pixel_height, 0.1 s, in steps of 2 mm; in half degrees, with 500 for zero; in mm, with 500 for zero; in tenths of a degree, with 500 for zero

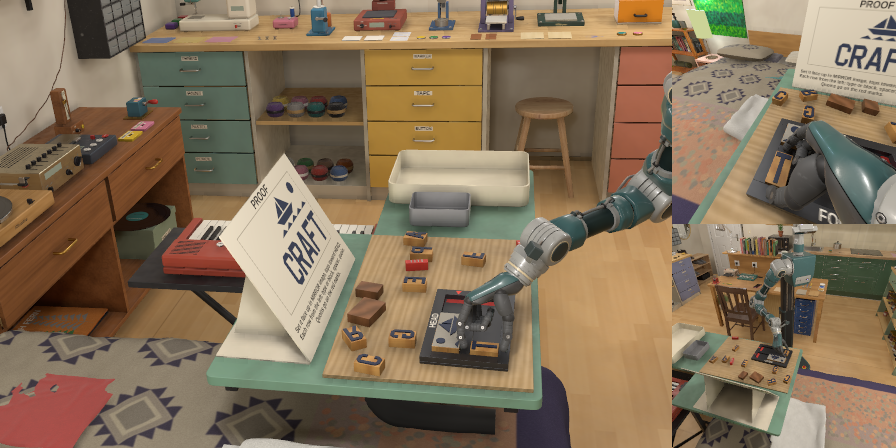R 221 861 1263, -11 85 -52, -97 2 24, 37, tips 15 11 124, 15 83 125, 6 43 74, -10 40 66, -22 39 57. Base. Camera 1762, -3 43 90, 100 6 0

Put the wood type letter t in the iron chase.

R483340453500500500505t500498500i500506500m500500500r500500500l501500501 B500500500
